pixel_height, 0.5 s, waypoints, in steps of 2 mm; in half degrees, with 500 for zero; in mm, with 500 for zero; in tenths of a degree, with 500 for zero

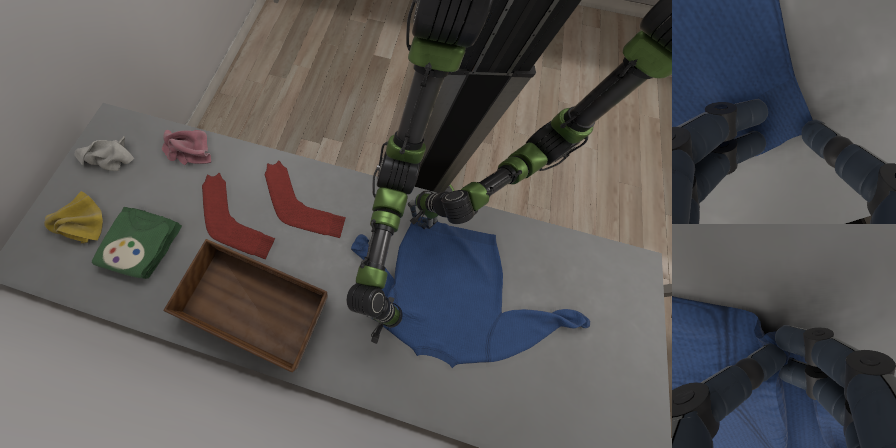R 146 1024 62, 0 100 0, -93 0 36, 0, tips 0 -7 144, 12 3 147, -12 2 145. L 299 1030 395, 0 100 0, -66 0 75, 22, tips 0 20 145, 12 -19 147, -12 -19 146. Base. Camera 1835, 1 94 34, 100 -1 0

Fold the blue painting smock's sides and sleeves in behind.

R379315406500500500501t500524485i500478488m500482490 L417218398500500500495t500496500i500504500m500504500 B500500500
